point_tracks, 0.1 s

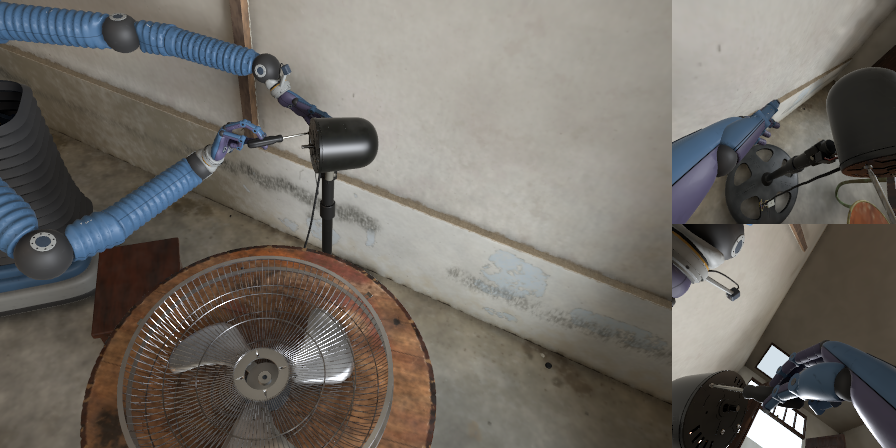R -204 -226 1283, 96 14 -25, -7 -73 -68, 17, tips 16 27 145, 23 56 142, 7 61 142, -9 36 58. L -95 -259 1407, 13 97 -23, -78 -4 -63, 5, tips 62 -120 84, 26 -137 132, -5 -143 138, -21 -132 135. Camera 1616, 5 -68 -73
0: (220.7, 136.1, 1.313)
1: (261.3, 145.9, 1.295)
2: (258.9, 134.4, 1.271)
3: (0.016, 0.027, 0.145)
4: (0.023, 0.056, 0.142)
5: (0.007, 0.061, 0.142)
6: (-0.009, 0.036, 0.058)
10: (298.9, 100.2, 1.434)
11: (299.9, 135.9, 1.399)
12: (306.7, 137.3, 1.415)
13: (0.062, -0.120, 0.084)
14: (0.026, -0.137, 0.132)
15: (-0.005, -0.143, 0.138)
16: (-0.021, -0.132, 0.135)

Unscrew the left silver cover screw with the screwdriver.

0: (222.1, 140.3, 1.319)
1: (261.6, 144.1, 1.289)
2: (260.0, 136.7, 1.277)
3: (0.018, 0.053, 0.142)
4: (0.022, 0.047, 0.139)
5: (0.006, 0.044, 0.134)
10: (298.9, 100.2, 1.434)
11: (299.8, 135.9, 1.399)
12: (306.7, 137.2, 1.415)
13: (0.062, -0.121, 0.084)
16: (-0.021, -0.133, 0.135)
